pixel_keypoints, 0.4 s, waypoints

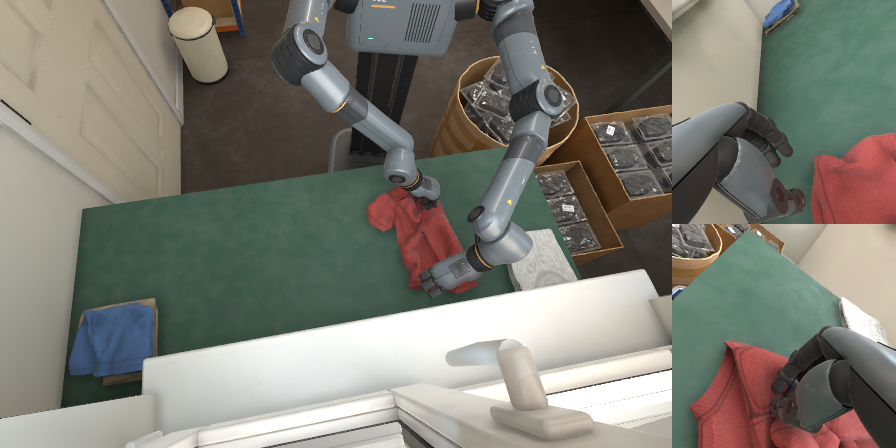R 259 -81 1059, -3 37 93, 100 8 0, 3, tips 17 37 123, 24 57 125, 6 56 125, -14 58 121. L 258 138 887, -1 37 93, 90 -40 17, 36, tips 17 -20 123, 26 -73 124, 6 -73 125, -15 -73 121. Base. Camera 974, 1 -38 -93

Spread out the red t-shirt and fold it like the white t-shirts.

R592433506580460506584461506t500499500i500500500m500500500r500500500 L613560500608570501588586499t500500500i500500501m500500500r500500500 B500500500
